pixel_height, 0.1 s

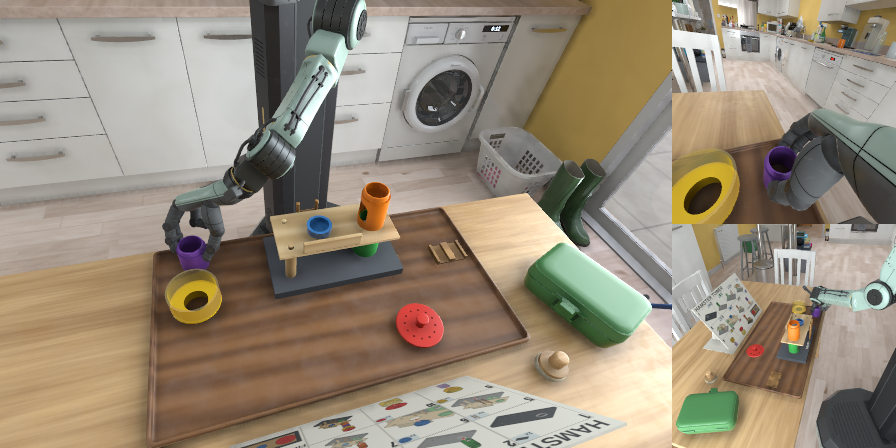R -239 607 476, -16 89 -42, -94 0 35, 48, tips 19 23 148, 31 90 150, 7 90 149, -13 48 76. Base. Camera 659, 6 73 68, 100 -9 0

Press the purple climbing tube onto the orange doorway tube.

R192247052500500500485t504543486i498475494m500478493r500500498 B500500500
